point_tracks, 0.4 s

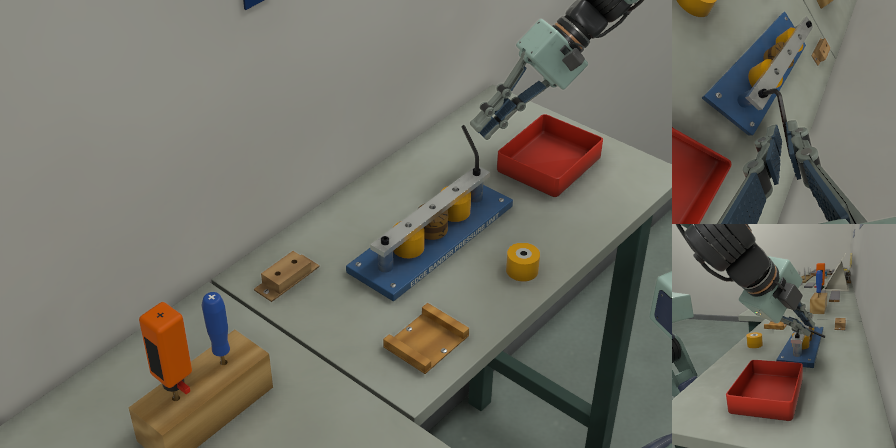R 247 -165 1837, -67 71 19, -67 -48 -56, 10. Base. Camera 1199, -4 -76 -65
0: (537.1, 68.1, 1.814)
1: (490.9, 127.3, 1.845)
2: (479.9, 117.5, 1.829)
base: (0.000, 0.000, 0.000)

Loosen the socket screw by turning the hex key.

0: (526.6, 59.1, 1.784)
1: (494.2, 124.0, 1.838)
2: (481.0, 118.7, 1.826)
